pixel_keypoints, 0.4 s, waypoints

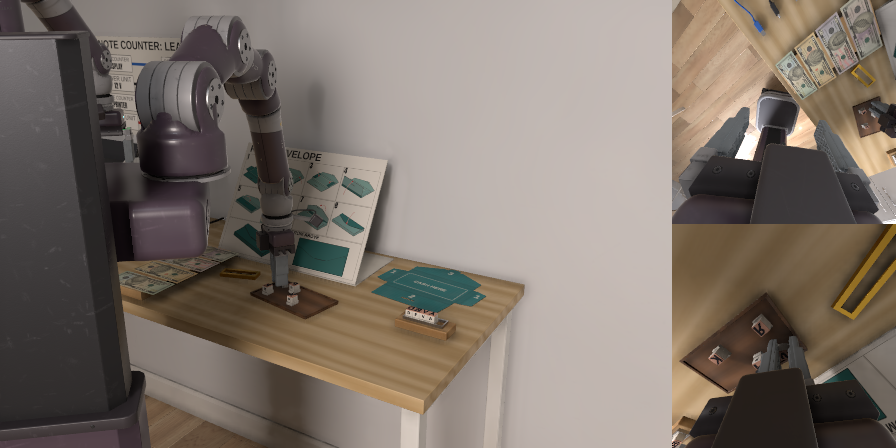R -127 122 1469, 1 95 33, -38 -30 88, 16. L -485 -115 1360, 1 95 32, 99 -6 15, 94. Base. Camera 614, -1 -95 -32

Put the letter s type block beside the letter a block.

R441503499445579504442575494 L263331500298415500242419500 B500500500
